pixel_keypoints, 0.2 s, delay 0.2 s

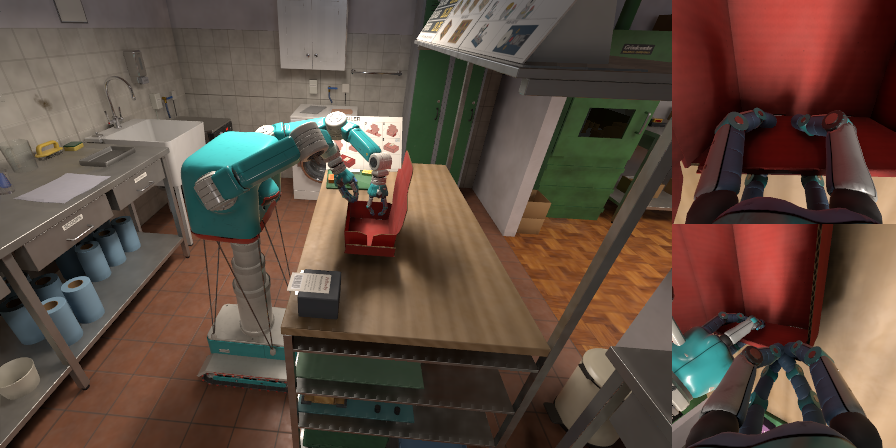R 73 -104 1320, 46 82 35, -54 -6 84, 0, tips 0 -8 124, 9 0 125, 0 0 120, -9 0 125. L 168 -49 1350, -3 92 40, -76 24 -60, 12, tips 0 20 120, 20 0 120, 0 -5 121, -6 0 120. Base. Camera 688, 3 -85 -52

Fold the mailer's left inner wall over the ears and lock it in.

R505426504519464500514464507t500506497i490500495m500500501r510500495 L541441497535483497542480503t500501500i501500500m500499500r499500500 B500500500
